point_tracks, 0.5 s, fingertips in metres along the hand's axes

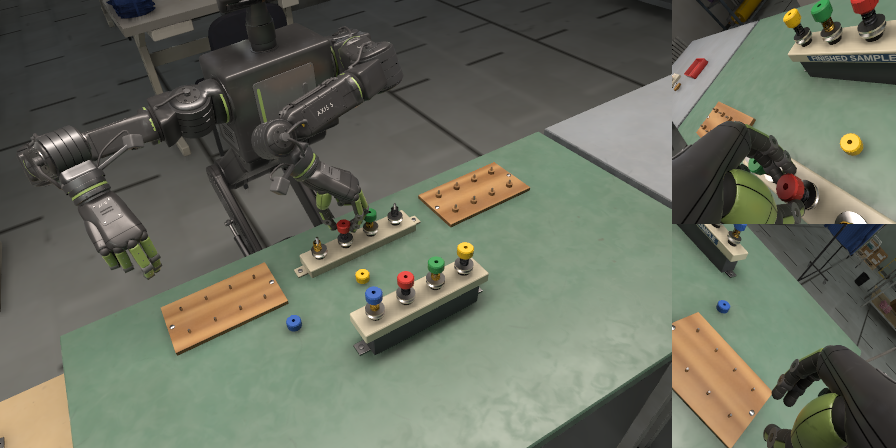R -330 67 865, 9 73 67, 67 46 -59, 25, tips 15 27 125, 23 66 125, 6 67 125, -10 41 66, -21 38 59. L 14 0 991, 11 74 67, -99 4 11, 23, tips 15 -28 125, 24 -66 125, 6 -64 125, -10 -40 66, -22 -39 60. Base. Camera 743, -10 -74 -67
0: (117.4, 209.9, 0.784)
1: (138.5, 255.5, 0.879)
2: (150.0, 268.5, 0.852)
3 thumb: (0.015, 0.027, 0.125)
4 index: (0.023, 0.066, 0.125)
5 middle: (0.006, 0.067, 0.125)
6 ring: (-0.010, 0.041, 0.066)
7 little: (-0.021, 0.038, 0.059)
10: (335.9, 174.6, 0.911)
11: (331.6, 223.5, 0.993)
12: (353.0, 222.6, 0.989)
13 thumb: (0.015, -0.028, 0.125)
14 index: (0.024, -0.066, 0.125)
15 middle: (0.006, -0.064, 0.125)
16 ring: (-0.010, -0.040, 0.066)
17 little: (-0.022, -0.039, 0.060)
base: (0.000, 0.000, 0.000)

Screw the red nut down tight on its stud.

0: (117.3, 209.9, 0.784)
1: (138.5, 255.5, 0.879)
2: (149.9, 268.5, 0.852)
5 middle: (0.006, 0.068, 0.125)
7 little: (-0.021, 0.039, 0.059)
10: (336.6, 174.6, 0.911)
11: (338.1, 220.5, 0.998)
12: (346.8, 225.7, 0.985)
13 thumb: (0.018, -0.051, 0.117)
14 index: (0.022, -0.054, 0.122)
15 middle: (0.006, -0.055, 0.121)
16 ring: (-0.010, -0.040, 0.060)
17 little: (-0.020, -0.039, 0.055)
